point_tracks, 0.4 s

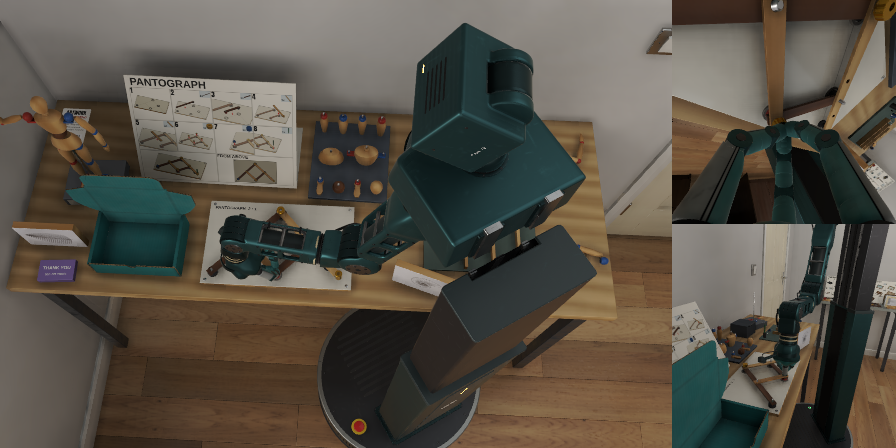R -156 109 1554, 48 28 83, 86 -32 -39, 0, tips 0 -4 151, 7 4 153, -7 4 153. Base. Camera 2328, 0 -40 -92
0: (241.6, 255.7, 1.455)
1: (267.9, 268.7, 1.558)
2: (274.7, 266.3, 1.550)
3: (0.000, -0.004, 0.151)
4: (0.007, 0.004, 0.153)
5: (-0.007, 0.004, 0.153)
base: (0.000, 0.000, 0.000)

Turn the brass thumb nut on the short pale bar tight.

0: (244.5, 262.7, 1.442)
1: (269.2, 269.3, 1.552)
2: (275.4, 264.9, 1.546)
3: (0.000, 0.001, 0.148)
4: (-0.006, -0.003, 0.145)
5: (0.005, -0.003, 0.146)
